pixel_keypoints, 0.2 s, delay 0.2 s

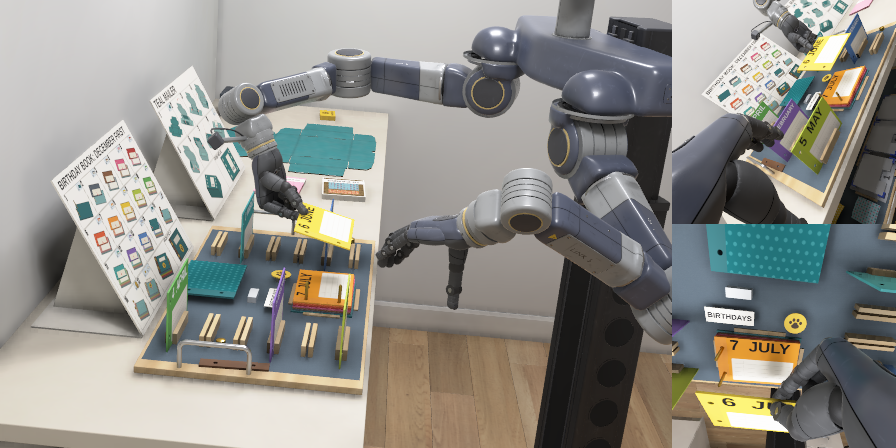R -66 -19 1829, 75 56 -36, -30 76 57, 0, tips 15 40 123, 17 51 125, 6 45 63, -10 42 56, -22 42 51. L 130 82 1455, -25 83 49, 68 51 -52, 96, tips 15 12 123, 21 -106 124, 4 -106 125, -13 -107 122, -28 -104 102. Base. Camera 763, 7 -94 -34

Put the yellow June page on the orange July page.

R419492503468523497467536497t505524489i505474486m500500500r500499501l500500500 L611479500 B500500500
